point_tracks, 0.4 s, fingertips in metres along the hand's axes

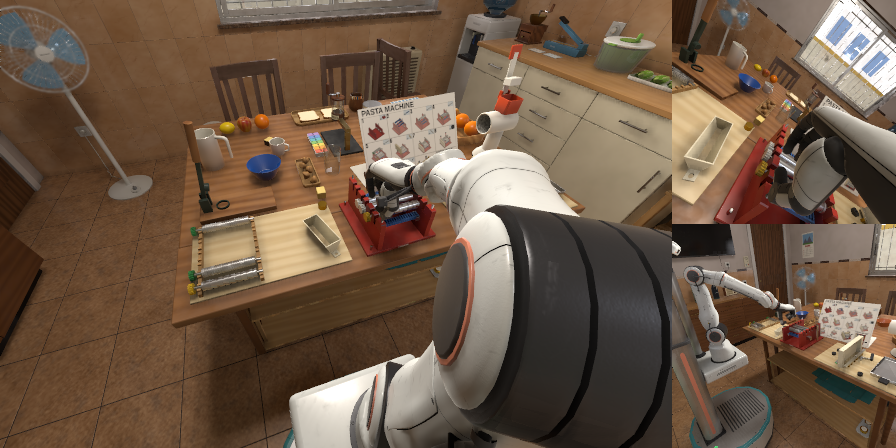R 114 -59 783, -10 52 85, -34 -82 46, 14, tips 25 41 155, 25 91 157, 9 61 103, -14 58 90, -31 56 80. Base. Head -18 46. Camera 675, 0 -70 -72
0: (385.5, 174.3, 0.681)
1: (377.3, 207.1, 0.775)
2: (372.5, 197.8, 0.791)
3 thumb: (0.025, 0.041, 0.155)
4 index: (0.025, 0.091, 0.157)
5 middle: (0.009, 0.061, 0.103)
6 ring: (-0.014, 0.058, 0.090)
7 little: (-0.031, 0.056, 0.080)
base: (0.000, 0.000, 0.000)
head: (-0.308, 0.800)

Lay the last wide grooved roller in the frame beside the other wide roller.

0: (356.0, 176.8, 0.664)
1: (351.2, 213.9, 0.749)
2: (346.7, 204.8, 0.768)
4 index: (0.024, 0.091, 0.157)
5 middle: (0.008, 0.061, 0.105)
6 ring: (-0.014, 0.057, 0.093)
7 little: (-0.030, 0.056, 0.085)
head: (-0.306, 0.801)
